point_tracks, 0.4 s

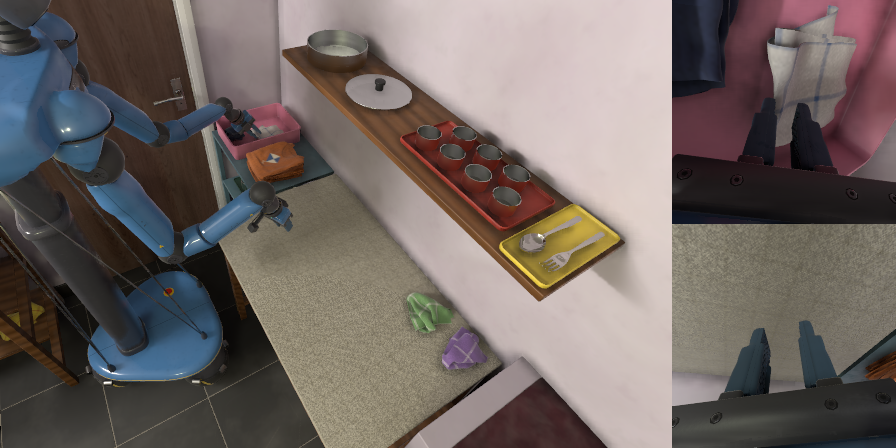R -179 2 1332, 16 40 90, -84 -42 34, 30. L -375 -428 1820, 45 31 84, 72 -69 -13, 19. Base. Camera 1147, 7 -66 -75
0: (272.5, 208.3, 1.224)
1: (289.1, 226.6, 1.323)
2: (277.5, 220.4, 1.340)
10: (238.7, 118.4, 1.719)
11: (258.2, 129.2, 1.817)
12: (252.5, 135.1, 1.822)
base: (0.000, 0.000, 0.000)

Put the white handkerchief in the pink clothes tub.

0: (272.5, 208.3, 1.224)
1: (289.0, 226.6, 1.323)
2: (277.5, 220.4, 1.340)
10: (237.0, 111.7, 1.701)
11: (256.7, 123.2, 1.800)
12: (249.8, 129.9, 1.805)
